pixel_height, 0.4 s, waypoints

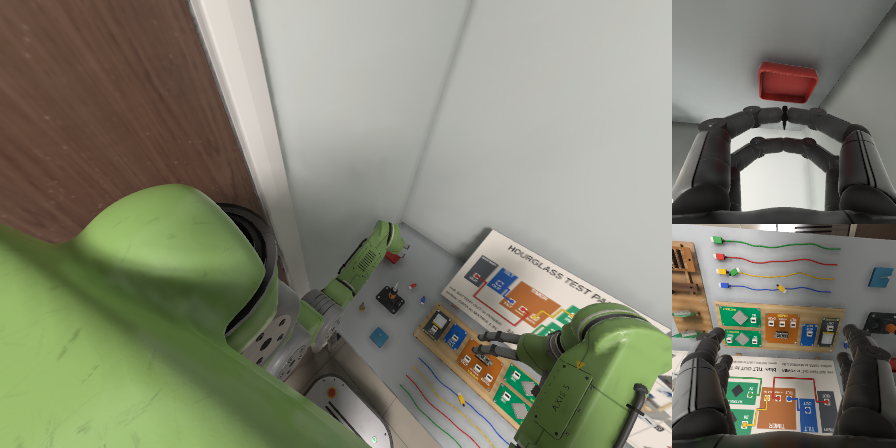R 396 603 84, 0 100 0, -75 0 66, 126, tips 18 -74 147, 18 74 147, -18 74 147, -18 -74 147. L 233 770 528, 34 84 42, -78 0 63, 1, tips 19 9 130, 18 -8 130, -18 -6 129, -18 5 129. Base. Camera 838, 0 77 64, 100 0 0

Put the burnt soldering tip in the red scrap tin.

R513367235500500500500t500500500i500500500m500500500r500500500 L392245057505498497499t500493496i500511493m500509494r500490494 B500500500
